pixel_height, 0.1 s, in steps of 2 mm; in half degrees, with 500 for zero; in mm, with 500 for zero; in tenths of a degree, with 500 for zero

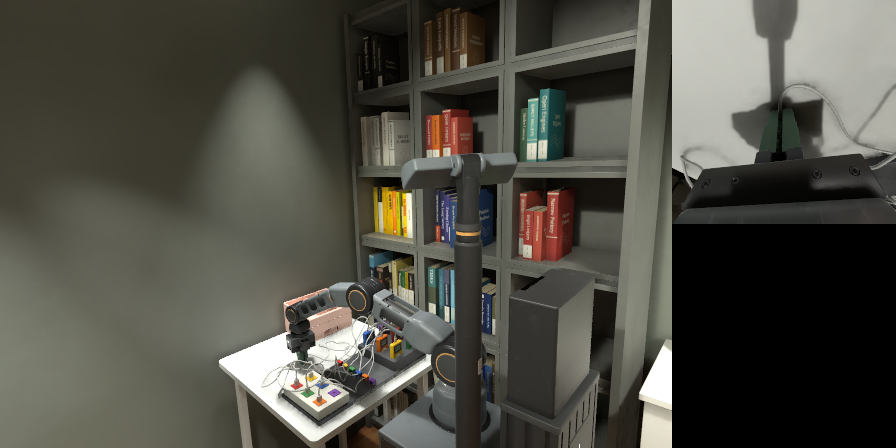R -173 749 1316, 1 100 0, 88 -1 48, 3. Base. Camera 762, -1 18 98, 100 6 0

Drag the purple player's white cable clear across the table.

R302358007500500500537 B500500500
